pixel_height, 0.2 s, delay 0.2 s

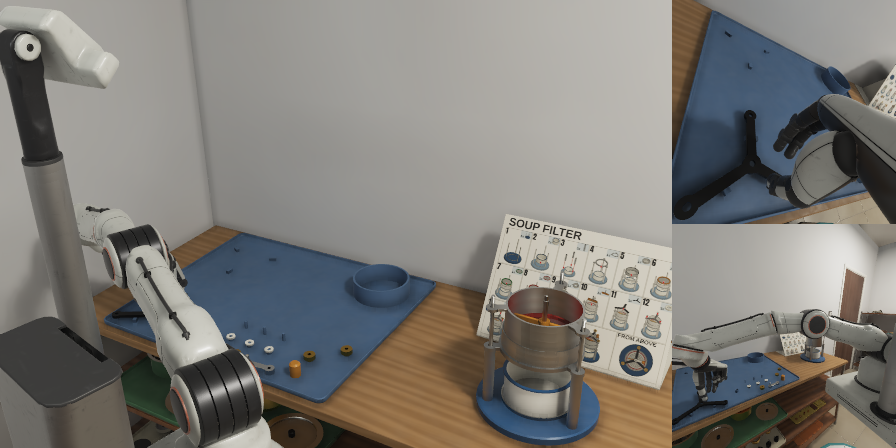R -490 963 1636, 1 100 0, 89 -1 46, 36, tips 21 38 177, 34 95 179, 9 95 178, -14 57 94, -30 55 84. Base. Camera 1036, -2 42 91, 100 4 0

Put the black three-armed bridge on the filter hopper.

R158311041500498500499t500500500i500500500r500500500l500500500 B500500500
